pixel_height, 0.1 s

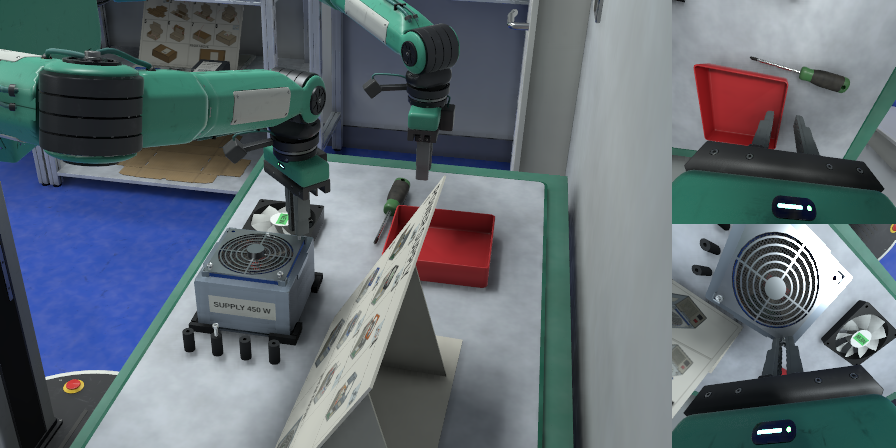R -59 665 1107, 1 100 0, -56 0 83, 7. L 146 667 1295, 0 100 0, 21 0 98, 30. Base. Camera 795, 0 52 86, 100 0 0

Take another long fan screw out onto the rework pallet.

R297205160500500500493 L423166128 B500500500
